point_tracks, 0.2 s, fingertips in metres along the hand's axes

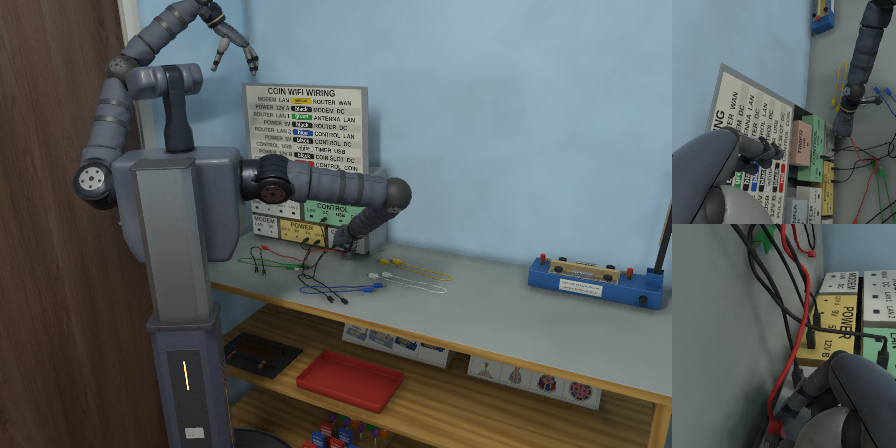R 53 91 2033, 36 44 82, -88 -14 46, 0, tips 16 37 124, 16 58 125, 7 45 63, -10 43 56, -22 42 51. L -308 -467 1712, -13 87 48, -98 -5 -18, 96, tips 15 12 123, 21 -106 124, 4 -106 125, -13 -107 122, -28 -104 102. Base. Camera 1599, -3 -94 -35
0: (337.8, 234.1, 1.935)
1: (352.2, 248.7, 2.029)
2: (347.2, 247.8, 2.038)
3 thumb: (0.016, 0.037, 0.124)
4 index: (0.016, 0.058, 0.125)
5 middle: (0.007, 0.045, 0.063)
6 ring: (-0.010, 0.043, 0.056)
7 little: (-0.022, 0.042, 0.051)
10: (235.0, 27.6, 1.654)
11: (213.4, 66.6, 1.702)
12: (252.4, 70.5, 1.722)
13 thumb: (0.015, 0.012, 0.123)
14 index: (0.021, -0.106, 0.124)
15 middle: (0.004, -0.106, 0.125)
16 ring: (-0.013, -0.107, 0.122)
17 little: (-0.028, -0.104, 0.102)
base: (0.000, 0.000, 0.000)

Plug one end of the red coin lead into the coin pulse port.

0: (338.3, 234.0, 1.937)
1: (352.8, 248.5, 2.031)
2: (347.8, 247.6, 2.041)
3 thumb: (0.018, 0.062, 0.113)
4 index: (0.021, 0.033, 0.113)
7 little: (-0.021, 0.042, 0.051)
10: (235.1, 27.6, 1.655)
11: (213.6, 66.6, 1.702)
12: (252.5, 70.5, 1.723)
